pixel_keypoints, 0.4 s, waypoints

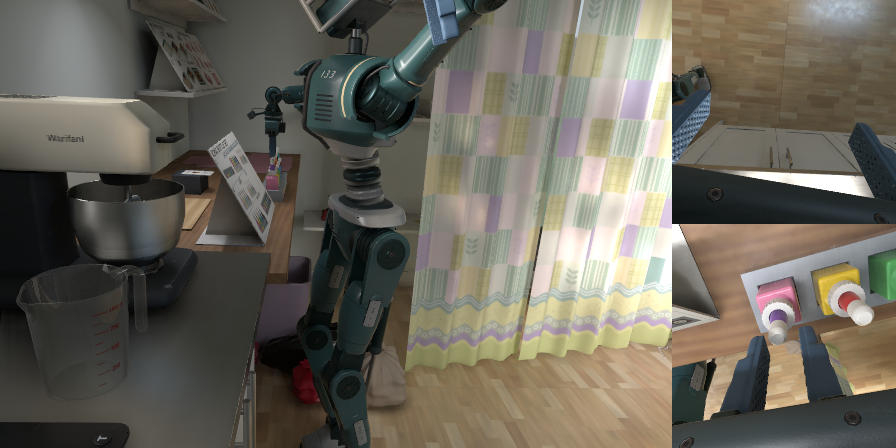R -237 -266 1811, -6 95 29, -2 -29 96, 25. L 151 -268 679, 27 93 26, -8 29 -95, 110. Base. Camera 1321, 5 -95 -30

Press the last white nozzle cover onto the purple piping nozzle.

R429312514426363502430359525 L587108500
